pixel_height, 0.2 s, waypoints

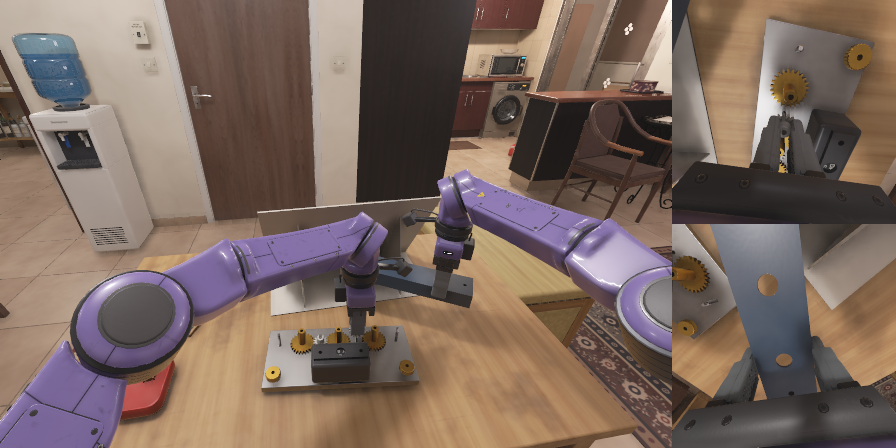R 230 445 516, 0 100 0, 37 0 93, 62. L 43 494 439, 0 100 0, 5 0 -100, 15. Base. Camera 567, 0 50 86, 100 0 0

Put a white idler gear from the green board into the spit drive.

R440280122500499501490 L356324071500500500485 B500500500
